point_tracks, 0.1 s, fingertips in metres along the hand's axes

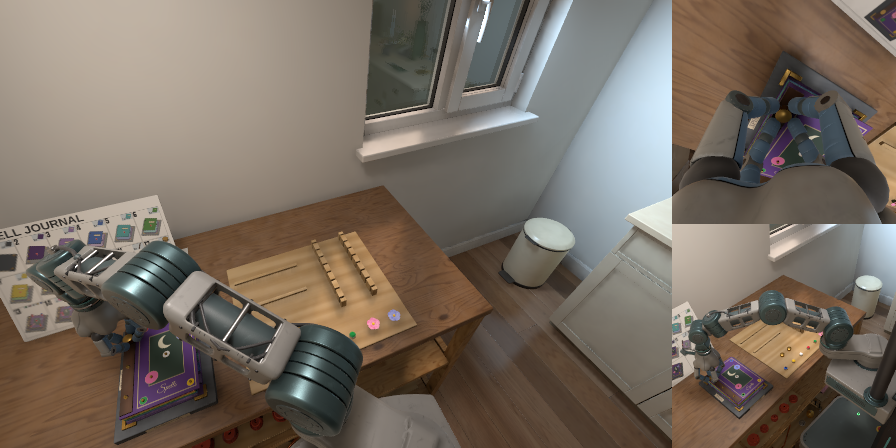R -510 275 749, 0 73 68, 99 -9 9, 23, tips 0 -21 157, 21 0 157, 0 21 158, -21 0 158. Base. Camera 794, 0 -73 -69
0: (99.9, 309.5, 0.667)
1: (116.3, 337.0, 0.747)
2: (135.0, 334.9, 0.751)
3 thumb: (0.000, -0.021, 0.157)
4 index: (0.021, 0.000, 0.157)
5 middle: (0.000, 0.021, 0.158)
6 ring: (-0.021, 0.000, 0.158)
base: (0.000, 0.000, 0.000)

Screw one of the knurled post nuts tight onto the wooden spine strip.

0: (99.4, 309.9, 0.666)
1: (115.1, 337.3, 0.747)
2: (135.7, 335.0, 0.751)
3 thumb: (0.000, -0.023, 0.157)
4 index: (0.023, 0.000, 0.157)
5 middle: (0.000, 0.024, 0.158)
6 ring: (-0.024, 0.000, 0.158)
